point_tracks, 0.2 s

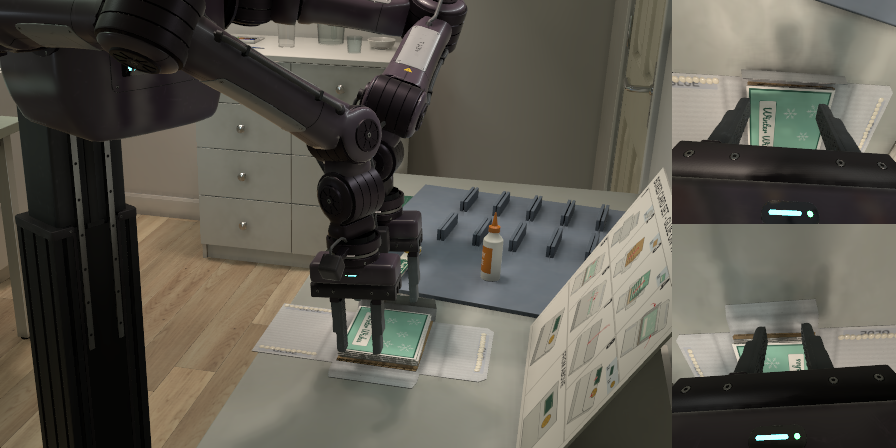R 32 157 1155, 6 94 34, -97 -2 25, 37. L 74 100 1285, 8 94 33, 97 1 -25, 72. Base. Camera 600, 2 -93 -36
0: (353.8, 257.4, 1.115)
1: (380.0, 342.3, 1.148)
2: (338.2, 339.9, 1.162)
10: (379.7, 214.3, 1.245)
11: (415.8, 291.7, 1.273)
12: (354.3, 290.1, 1.296)
base: (0.000, 0.000, 0.000)

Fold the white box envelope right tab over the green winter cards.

0: (350.5, 265.0, 1.100)
1: (370.2, 350.7, 1.136)
2: (336.2, 347.7, 1.147)
10: (378.8, 216.9, 1.246)
11: (426.2, 294.1, 1.271)
12: (343.7, 292.4, 1.302)
